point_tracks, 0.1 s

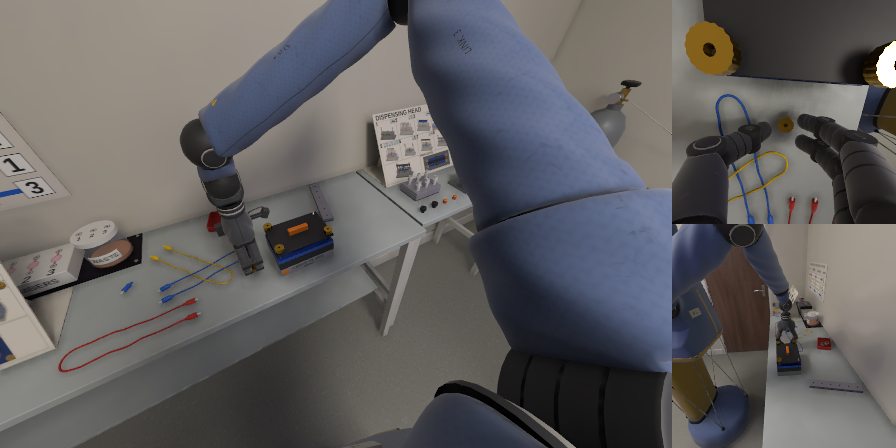R -247 103 705, 0 75 67, 50 58 -65, 32, tips 0 -28 176, 15 27 178, -15 26 178. Base. Camera 592, 0 -75 -66
0: (238.0, 228.1, 0.625)
1: (246.7, 252.8, 0.722)
2: (251.6, 264.9, 0.689)
3: (0.000, -0.028, 0.176)
4: (0.015, 0.027, 0.178)
5: (-0.015, 0.026, 0.178)
base: (0.000, 0.000, 0.000)

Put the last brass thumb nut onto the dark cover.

0: (238.3, 228.9, 0.627)
1: (246.9, 253.4, 0.724)
2: (251.9, 265.6, 0.690)
